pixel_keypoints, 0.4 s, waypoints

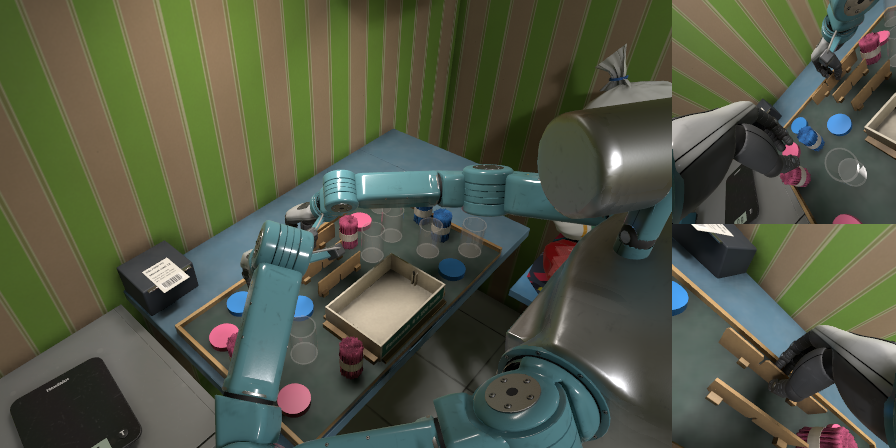R -74 50 1149, 2 76 64, -73 -43 53, 18, tips 15 30 124, 21 63 126, 4 63 125. L -115 126 867, 3 77 64, 60 50 -63, 18, tips 15 -30 125, 21 -63 126, 4 -64 125. Base. Camera 824, -2 -77 -64

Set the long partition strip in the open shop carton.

R463470501471536504463529498t500505500i500492500m500493500 L424531500439619498426598502t500500500i500500500m500500500 B500500500
